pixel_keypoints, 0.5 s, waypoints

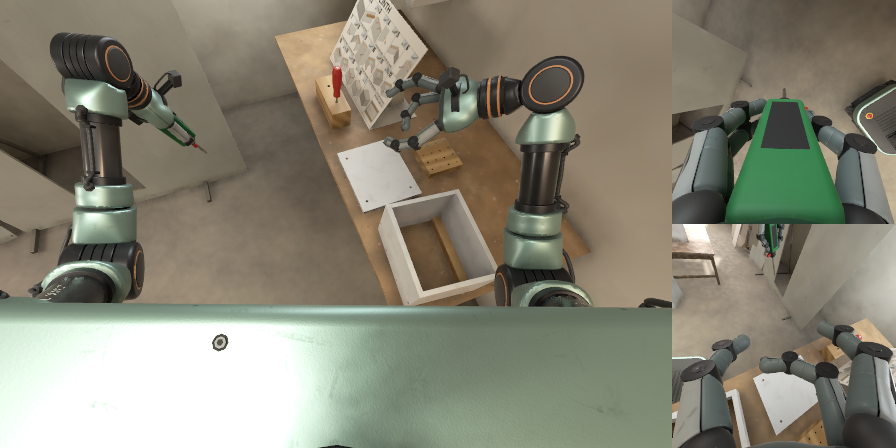R 111 -202 529, -81 -4 59, 13 -99 10, 43, tips 0 -47 145, 12 44 147, -12 -17 119. L -355 -212 642, -1 11 99, 71 70 -7, 35, tips 0 27 145, 12 -25 146, -12 -25 146. Base. Camera 773, 0 -42 -91

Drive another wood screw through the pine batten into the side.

R625321499556362500559318499t500500500i500500500m500500500 L311319497352369498340353497t500457475i500535485m500534485 B520504364
